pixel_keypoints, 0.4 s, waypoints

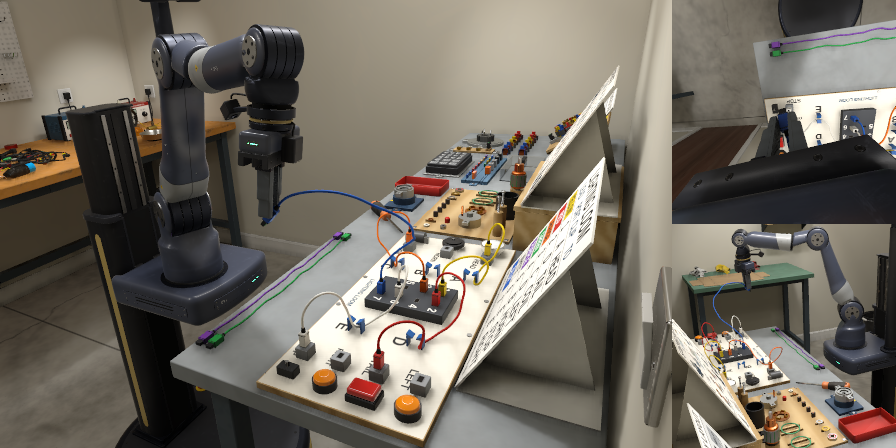R -102 -25 751, -7 94 34, 32 -30 90, 14. Base. Camera 511, -6 -93 -37

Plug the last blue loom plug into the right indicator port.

R456386466471511460476504444 B500500500
